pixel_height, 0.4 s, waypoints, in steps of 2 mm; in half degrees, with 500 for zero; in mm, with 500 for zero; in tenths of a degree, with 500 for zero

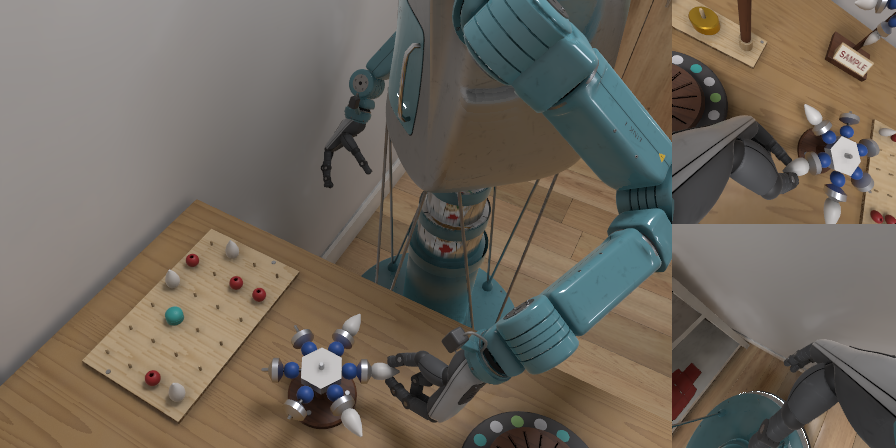R 29 1036 1093, 24 61 -75, -81 56 20, 96, tips 15 -12 123, 21 106 124, 4 106 125. L 81 761 415, -69 44 57, 0 -79 61, 4, tips 13 -32 123, 16 -59 126, 7 -44 67. Base. Camera 1598, 0 74 67, 100 0 0

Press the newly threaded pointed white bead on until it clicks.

R346175281 L395373419500500500502t500502500i500497500m500500500 B500500500
